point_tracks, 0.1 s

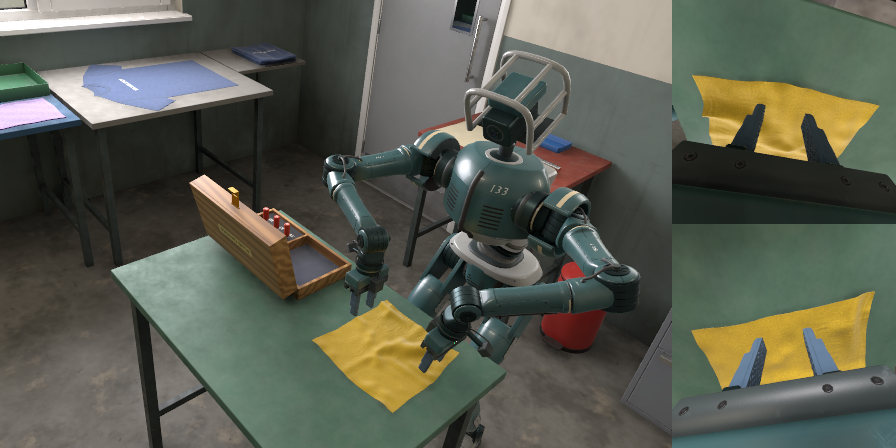R 68 213 1427, -10 84 53, 74 -29 60, 47. L 223 319 1283, -23 73 65, -74 30 -60, 46. Base. Camera 988, 10 -84 -53
0: (367.3, 268.2, 1.364)
1: (351.8, 310.3, 1.407)
2: (370.2, 300.5, 1.448)
10: (449.5, 328.9, 1.205)
11: (421.6, 366.6, 1.263)
12: (439.6, 353.7, 1.303)
base: (0.000, 0.000, 0.000)

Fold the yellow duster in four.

0: (364.8, 278.1, 1.377)
1: (349.6, 319.5, 1.419)
2: (367.8, 309.5, 1.460)
10: (446.2, 338.9, 1.219)
11: (418.8, 375.9, 1.276)
12: (436.6, 362.7, 1.317)
